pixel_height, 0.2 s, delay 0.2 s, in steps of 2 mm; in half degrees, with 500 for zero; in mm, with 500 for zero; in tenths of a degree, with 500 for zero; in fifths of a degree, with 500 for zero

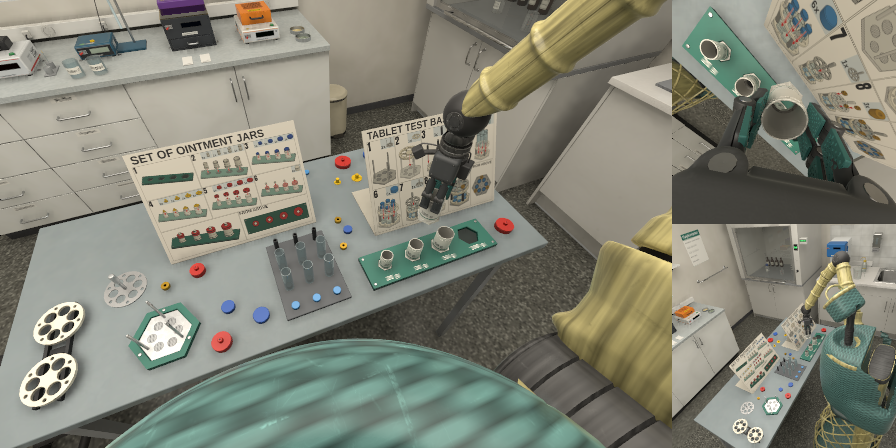R 251 553 528, 0 100 -1, 58 1 82, 50. Base. Head -20 51. Camera 1602, 0 78 62, 100 0 0

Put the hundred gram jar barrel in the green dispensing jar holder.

R466199515501506499490 B500500500
